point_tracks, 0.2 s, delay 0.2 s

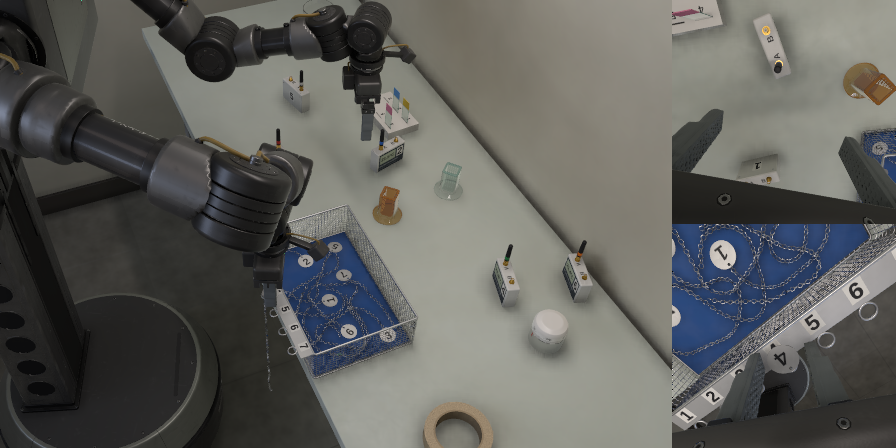R -113 115 1360, -4 68 73, -3 73 -68, 39. L 55 -222 1579, -3 68 74, 9 74 -67, 110. Base. Camera 1956, 3 -68 -74
0: (269.0, 243.5, 1.272)
1: (272.3, 275.4, 1.380)
2: (269.5, 301.9, 1.340)
10: (365.5, 65.9, 1.491)
11: (365.5, 135.4, 1.535)
12: (358.5, 94.6, 1.623)
base: (0.000, 0.000, 0.000)

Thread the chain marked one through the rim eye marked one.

0: (286.3, 226.7, 1.259)
1: (286.8, 255.4, 1.374)
2: (287.4, 291.6, 1.319)
10: (365.5, 65.9, 1.491)
11: (365.5, 135.4, 1.535)
12: (358.5, 94.5, 1.623)
